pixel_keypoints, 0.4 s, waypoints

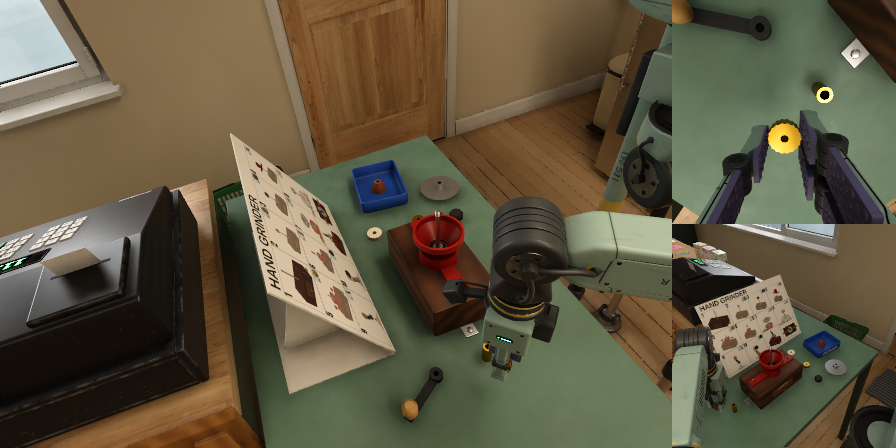R 237 191 594, 17 71 69, 48 -67 57, 25. Base. Camera 672, -17 -70 -69

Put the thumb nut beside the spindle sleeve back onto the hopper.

R665582502661668511654651493
